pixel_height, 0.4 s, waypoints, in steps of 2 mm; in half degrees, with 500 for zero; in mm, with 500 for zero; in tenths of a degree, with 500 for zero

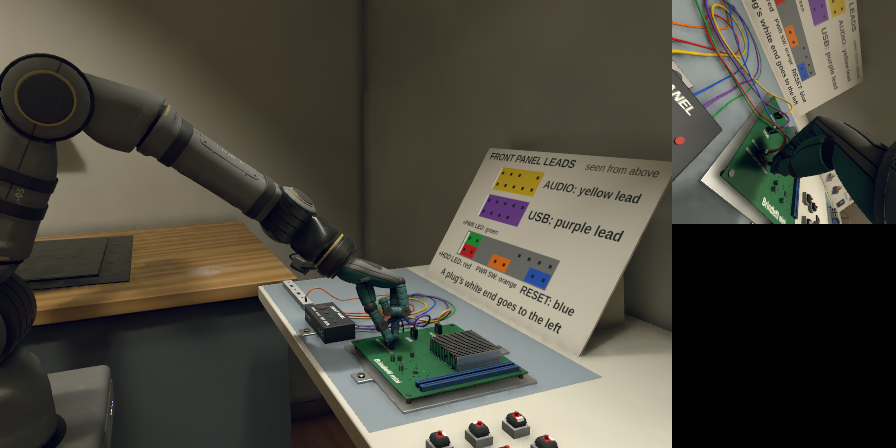R 72 291 672, 22 91 -35, 96 -14 23, 0, tips 11 33 105, 14 43 106, 6 37 56. Base. Camera 1108, 0 20 98, 100 2 0

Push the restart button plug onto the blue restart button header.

R390333408t502508498i501492498m500500500 B500500500
